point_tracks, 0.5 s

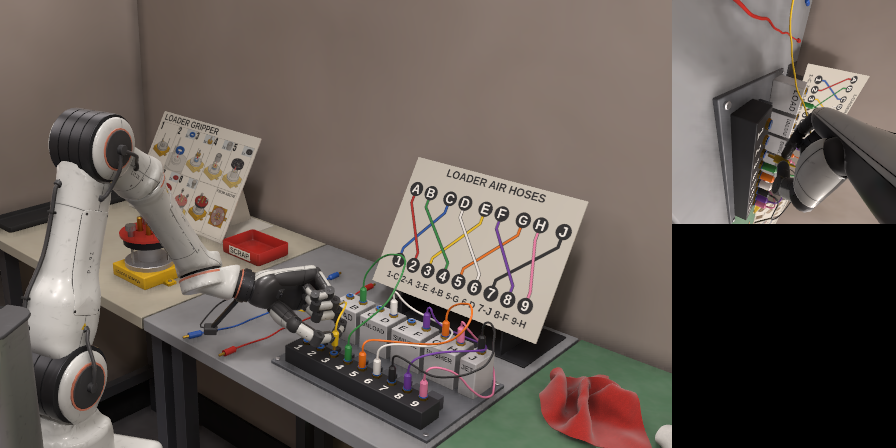R 5 218 1641, 75 57 -33, 57 -29 77, 0, tips 25 54 154, 26 80 156, 9 65 86, -15 62 77, -32 60 70. Base. Camera 890, 2 -93 -36
0: (291.9, 298.9, 1.681)
1: (334.5, 338.6, 1.633)
2: (340.4, 334.6, 1.649)
3: (0.025, 0.054, 0.154)
4: (0.026, 0.080, 0.156)
5: (0.009, 0.065, 0.086)
6: (-0.015, 0.062, 0.077)
7: (-0.032, 0.060, 0.070)
base: (0.000, 0.000, 0.000)

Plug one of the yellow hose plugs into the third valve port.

0: (291.6, 303.9, 1.685)
1: (334.1, 343.7, 1.637)
2: (340.0, 339.6, 1.652)
3: (0.027, 0.066, 0.148)
4: (0.028, 0.070, 0.150)
5: (0.009, 0.065, 0.087)
6: (-0.015, 0.062, 0.078)
7: (-0.031, 0.060, 0.072)
